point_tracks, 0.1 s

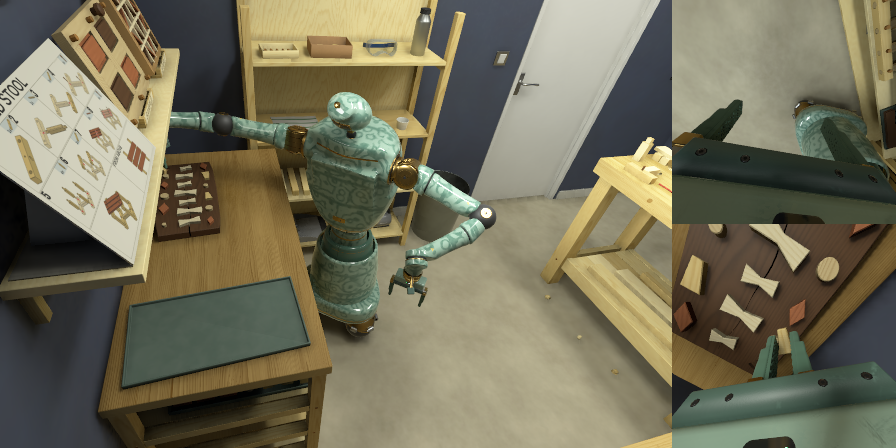R -718 -235 1598, 3 80 60, -42 55 -72, 18. L 270 285 1512, -8 76 64, -90 -33 28, 110. Base. Camera 1869, 8 -76 -64
0: (151.6, 138.9, 1.526)
1: (164.2, 163.9, 1.611)
2: (157.3, 168.0, 1.584)
10: (410.4, 275.3, 1.435)
11: (388.5, 289.9, 1.530)
12: (420.2, 302.5, 1.494)
base: (0.000, 0.000, 0.000)

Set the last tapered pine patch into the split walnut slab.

0: (151.8, 137.0, 1.539)
1: (162.9, 163.3, 1.615)
2: (158.8, 165.2, 1.602)
10: (410.4, 275.4, 1.435)
11: (388.5, 289.9, 1.530)
12: (420.2, 302.6, 1.494)
